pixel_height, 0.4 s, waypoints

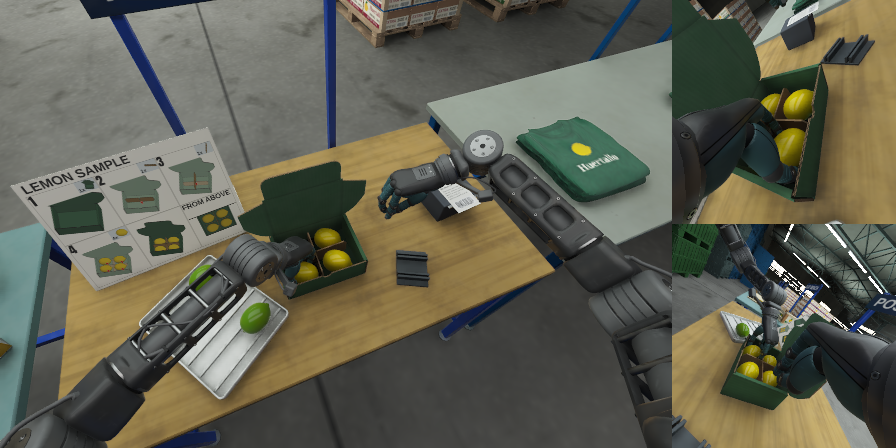R 119 552 398, -41 91 -8, -89 -42 -16, 0, tips 14 40 123, 23 47 125, 6 49 125, -10 41 61. L -84 682 311, 1 100 -6, -52 -5 -85, 35, tips 15 -13 124, 15 -80 125, 6 -45 63, -10 -42 56. Camera 728, 0 83 55, 100 0 0

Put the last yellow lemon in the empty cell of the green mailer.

R388211177500500500501t499492502i502519504m499493492r500500500 L301270045500500500485t501486498i501515498m500500500r500501501
